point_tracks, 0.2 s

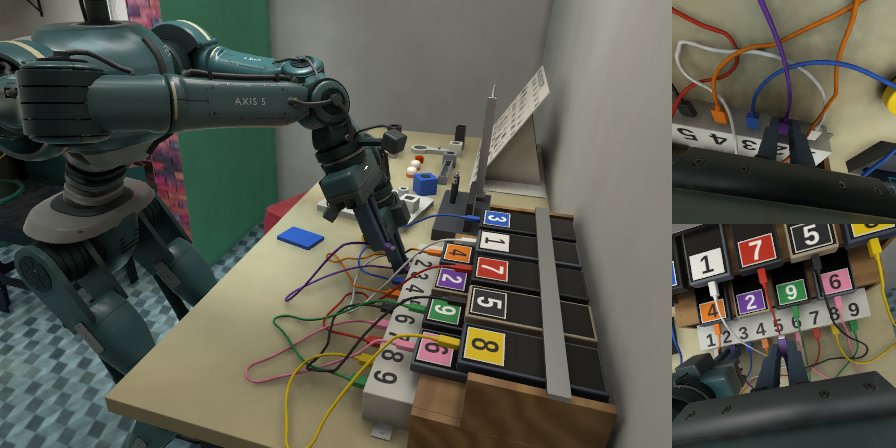R 62 22 723, 40 87 29, -31 42 -85, 11. L 116 73 893, 37 88 30, 32 -42 85, 15. Base. Camera 503, 1 -89 -45
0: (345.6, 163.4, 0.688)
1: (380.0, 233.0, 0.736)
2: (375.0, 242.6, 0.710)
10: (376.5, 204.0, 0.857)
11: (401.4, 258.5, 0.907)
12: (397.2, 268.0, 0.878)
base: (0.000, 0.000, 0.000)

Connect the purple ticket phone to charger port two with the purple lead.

0: (346.7, 164.4, 0.688)
1: (380.0, 235.6, 0.732)
2: (376.8, 241.8, 0.714)
10: (381.1, 205.2, 0.857)
11: (406.1, 261.4, 0.901)
12: (403.8, 266.9, 0.884)
